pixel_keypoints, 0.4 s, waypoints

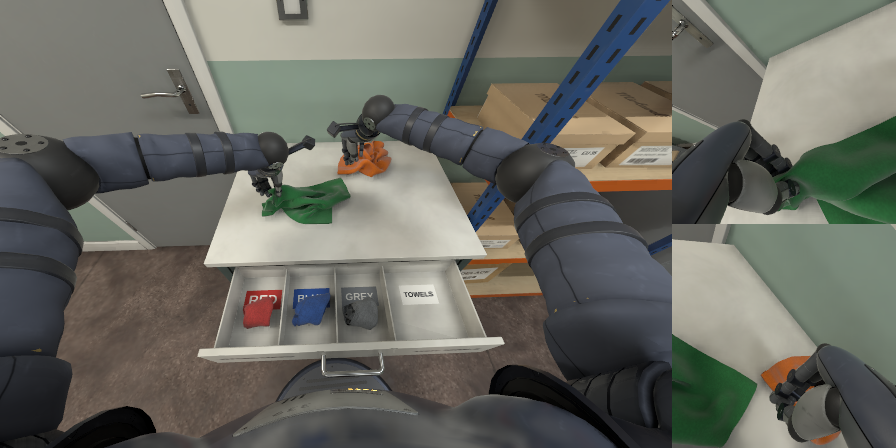R 42 -198 710, 0 62 79, -38 -73 57, 0, tips 12 44 120, 22 50 126, 4 50 126, -12 50 122, -28 53 109. L -180 -101 680, 2 64 77, 58 62 -53, 2, tips 16 -36 125, 21 -53 127, 1 -52 126, -13 -47 122, -28 -49 109. Base. Head -5 52. Camera 1350, 0 -62 -79

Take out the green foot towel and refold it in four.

R514351500514408500511403500t499500500i500497499m499500500r500500500l500500500 L429397501440449505438446497t504460480i498524489m504511493r500500500l500500500 B500500500 E500500
